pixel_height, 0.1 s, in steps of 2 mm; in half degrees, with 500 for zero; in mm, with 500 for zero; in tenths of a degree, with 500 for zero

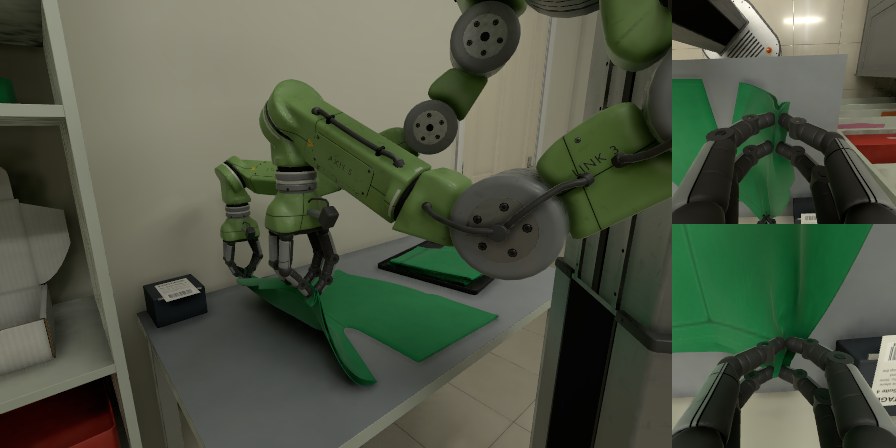R -248 341 866, 1 100 0, -82 1 -57, 0, tips 18 -5 146, 18 9 146, -18 -1 144, -18 -18 145. L -58 225 509, 0 100 -1, -82 0 -57, 1, tips 18 0 145, 18 -16 146, -18 -19 146, -18 -3 144. Base. Camera 1232, -1 24 97, 100 2 0

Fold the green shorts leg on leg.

R242271446500500500500t500524485i500466478m500471478r500531484 L300286503500500500499t500478485i500538478m500536481r500470478 B489489500
